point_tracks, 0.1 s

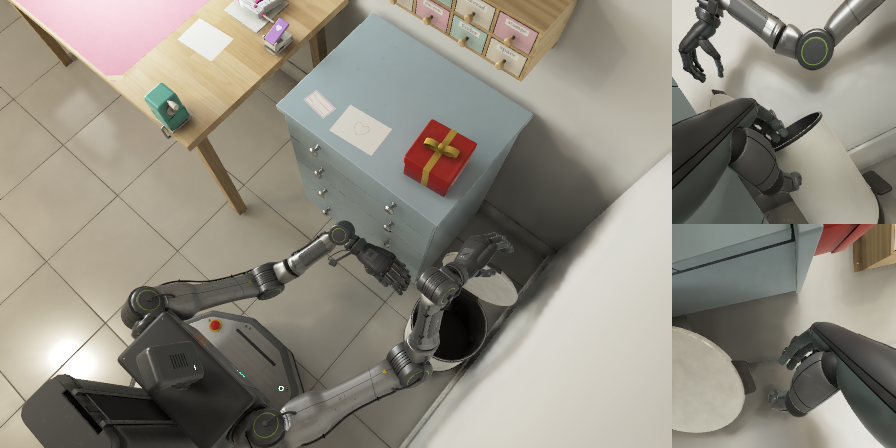R 430 97 1394, 76 26 60, 28 -96 6, 46, tips 18 24 148, 25 87 149, 5 88 149, -14 89 145, -33 91 130. L 188 208 1709, 55 68 49, -53 -17 83, 64, tips 18 -15 148, 25 -97 149, 5 -97 149, -14 -98 144, -33 -99 130. Camera 2035, -5 -36 -93
0: (466.3, 248.6, 1.322)
1: (489.9, 270.4, 1.392)
2: (496.1, 247.0, 1.396)
3: (0.018, 0.024, 0.148)
4: (0.025, 0.087, 0.149)
5: (0.005, 0.088, 0.149)
6: (-0.014, 0.089, 0.145)
7: (-0.033, 0.091, 0.130)
10: (373.1, 262.4, 1.650)
11: (383.8, 282.2, 1.743)
12: (399.5, 288.9, 1.674)
13: (0.018, -0.015, 0.148)
14: (0.025, -0.097, 0.149)
15: (0.005, -0.097, 0.149)
16: (-0.014, -0.098, 0.144)
17: (-0.033, -0.099, 0.130)

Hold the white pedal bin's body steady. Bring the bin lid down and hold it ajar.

0: (466.0, 249.4, 1.327)
1: (489.5, 271.1, 1.397)
2: (495.7, 247.7, 1.401)
3: (0.018, 0.023, 0.148)
5: (0.005, 0.087, 0.149)
6: (-0.015, 0.089, 0.145)
7: (-0.033, 0.090, 0.130)
10: (372.9, 263.0, 1.655)
11: (383.7, 282.7, 1.749)
12: (399.3, 289.4, 1.679)
15: (0.005, -0.098, 0.149)
16: (-0.015, -0.098, 0.144)
